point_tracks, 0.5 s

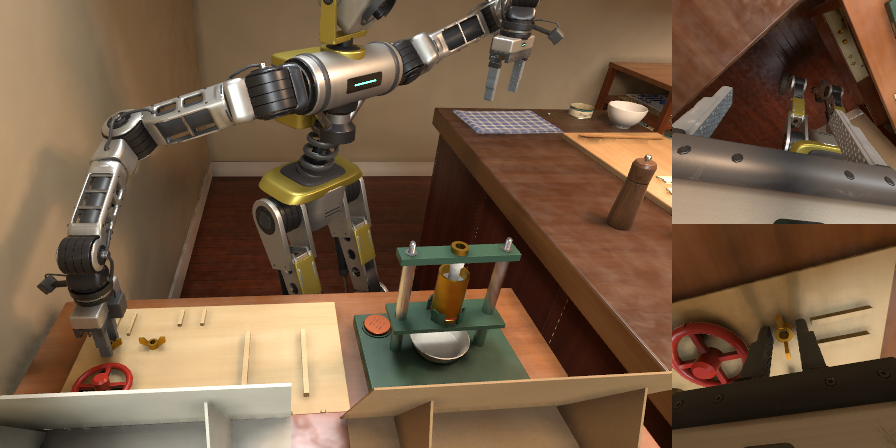R -433 228 874, -5 84 54, -10 -54 84, 27. L 390 -315 1078, -5 84 53, -69 36 -63, 110. Base. Camera 703, 5 -84 -54
0: (93.4, 294.5, 0.810)
1: (104.3, 351.8, 0.854)
2: (112.0, 333.2, 0.894)
10: (513.9, 35.3, 1.014)
11: (487.4, 94.4, 1.038)
12: (513.1, 84.9, 1.119)
base: (0.000, 0.000, 0.000)

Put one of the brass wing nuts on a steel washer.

0: (93.5, 294.7, 0.810)
1: (105.7, 348.4, 0.861)
2: (110.6, 336.5, 0.886)
10: (513.8, 35.2, 1.014)
11: (487.3, 94.3, 1.037)
12: (513.0, 84.7, 1.119)
